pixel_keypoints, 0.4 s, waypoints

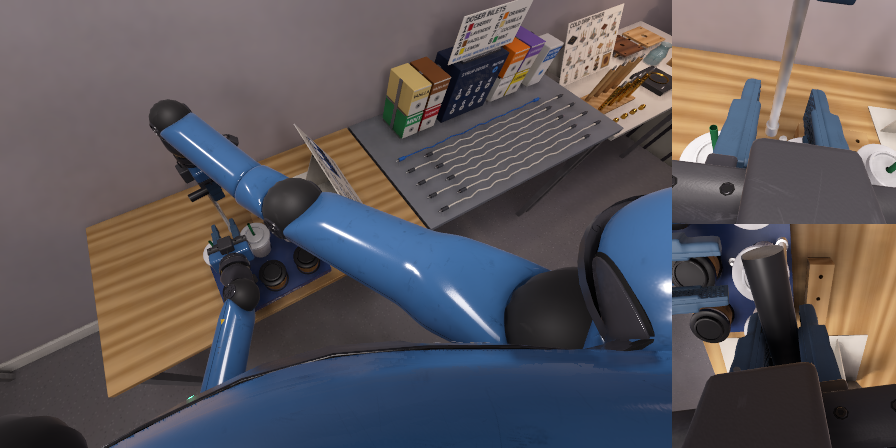R -310 -85 750, 1 50 86, -59 -69 41, 24. L -297 11 776, -41 -66 63, 91 -37 21, 36. Base. Head -14 60. Camera 950, 0 -50 -87

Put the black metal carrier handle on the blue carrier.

R370434450383492449379478444 L351546385368509439345521438 B500500500
